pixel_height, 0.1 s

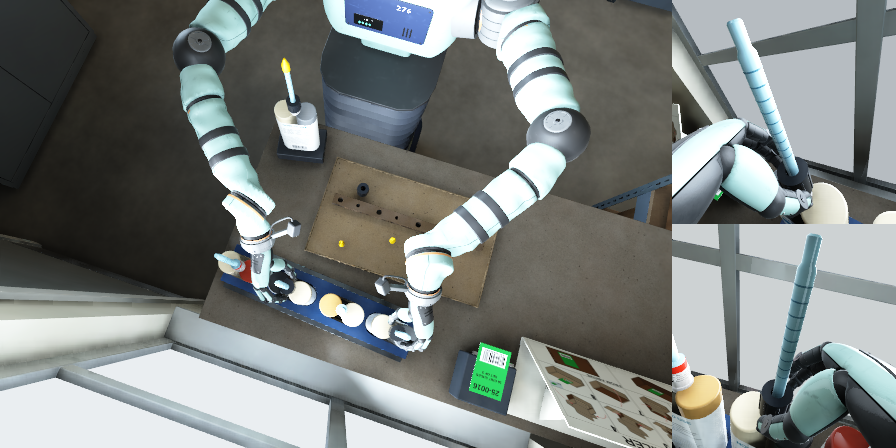R -104 816 44, 50 83 -25, -46 1 -89, 36, tips 12 15 104, 18 64 105, 3 63 106. L 123 814 -48, -41 88 -24, -52 0 86, 36, tips 13 -15 105, 18 -64 106, 3 -64 105. Base. Camera 1061, 0 98 21, 100 0 0

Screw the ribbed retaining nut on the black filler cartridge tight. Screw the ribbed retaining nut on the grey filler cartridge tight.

R285286245498481499499t500500500i499500500m500500500 L398331246500481499501t500500500i500500500m500500500 B500500500
